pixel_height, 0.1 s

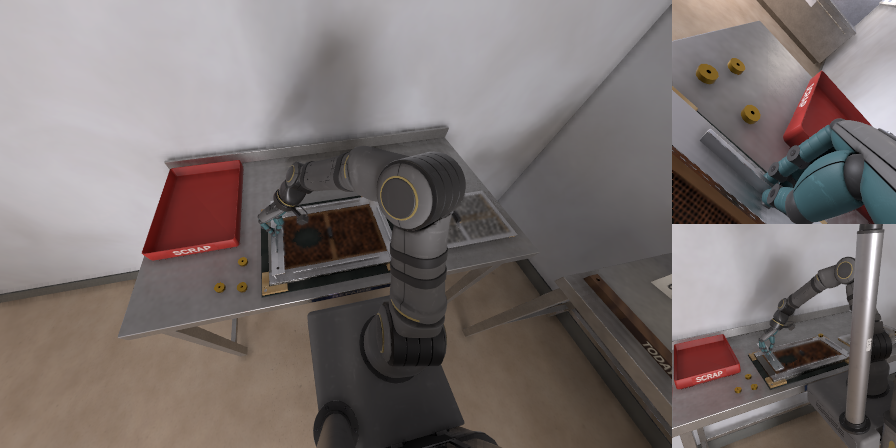R -182 560 375, 0 100 0, -99 0 -12, 0, tips 13 33 104, 21 43 106, 6 44 105. Base. Head -12 54. Camera 630, 0 81 58, 100 0 0

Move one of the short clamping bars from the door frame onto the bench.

R286223074501521500500t507539472i491477486m497479485 B500500500 E499500
